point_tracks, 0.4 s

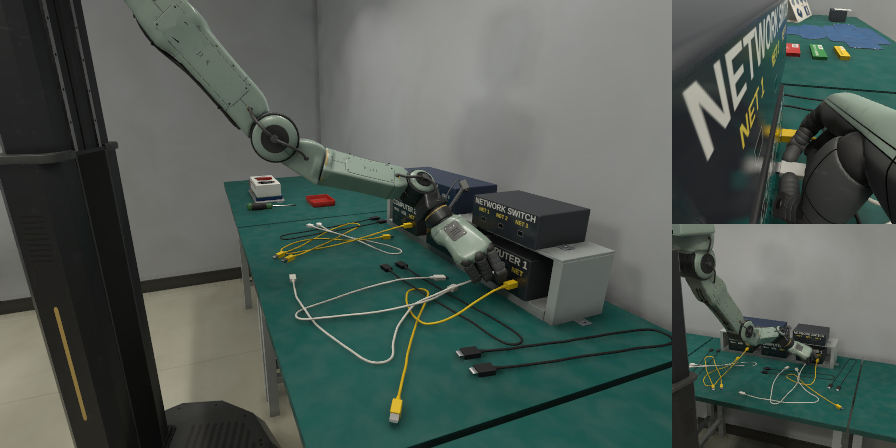R 347 119 838, 55 78 30, 13 27 -95, 0, tips 18 46 127, 25 74 130, 8 54 76, -13 52 67. Base. Camera 1211, -2 -95 -30
0: (468.1, 235.1, 0.802)
1: (490.0, 275.2, 0.848)
2: (494.7, 278.9, 0.829)
3: (0.018, 0.046, 0.127)
4: (0.025, 0.074, 0.130)
5: (0.008, 0.054, 0.076)
6: (-0.013, 0.052, 0.067)
base: (0.000, 0.000, 0.000)

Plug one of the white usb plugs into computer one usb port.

0: (467.5, 233.6, 0.811)
1: (491.6, 275.4, 0.846)
2: (496.5, 278.3, 0.827)
3: (0.023, 0.054, 0.123)
4: (0.026, 0.064, 0.126)
5: (0.008, 0.054, 0.075)
6: (-0.013, 0.051, 0.068)
